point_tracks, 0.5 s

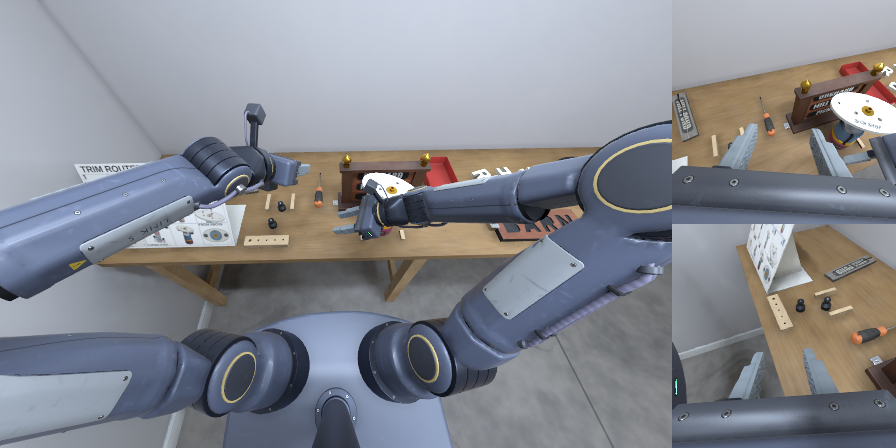R 13 -4 625, -78 16 61, 25 -80 54, 44. L -102 -138 523, 29 -27 92, 93 31 -20, 60. Base. Head -3 56. Camera 728, 0 -55 -83
0: (377.9, 213.4, 0.552)
1: (336.7, 231.0, 0.608)
2: (342.2, 212.6, 0.642)
10: (260.5, 165.9, 0.413)
11: (306.7, 168.5, 0.515)
12: (276.2, 159.6, 0.531)
base: (0.000, 0.000, 0.000)
head: (-0.056, 0.983)

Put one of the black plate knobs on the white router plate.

0: (338.9, 211.9, 0.635)
1: (305.3, 229.6, 0.684)
2: (310.0, 212.9, 0.719)
10: (260.4, 166.3, 0.414)
11: (306.6, 168.7, 0.516)
12: (276.2, 159.8, 0.532)
